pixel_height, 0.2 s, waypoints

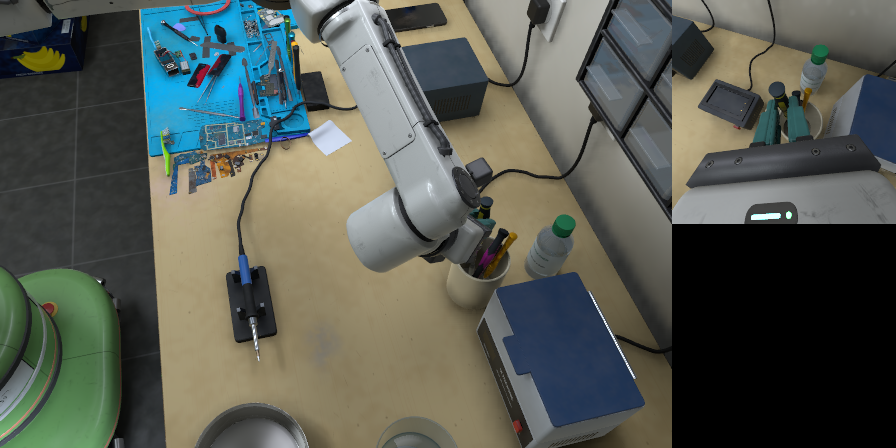R 193 669 456, 61 64 47, 67 -9 -74, 16. Camera 821, 0 83 56, 100 0 0

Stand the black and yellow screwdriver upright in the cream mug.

R477222152500500500536
